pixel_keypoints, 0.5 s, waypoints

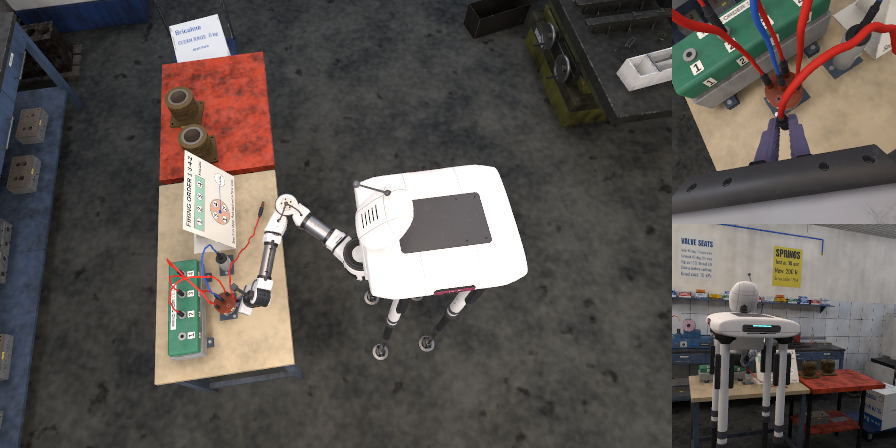R -400 322 1883, -53 22 82, 24 -89 39, 14. Base. Camera 2018, -3 -42 -91

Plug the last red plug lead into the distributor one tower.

R405610524391618518391611516 B500500500
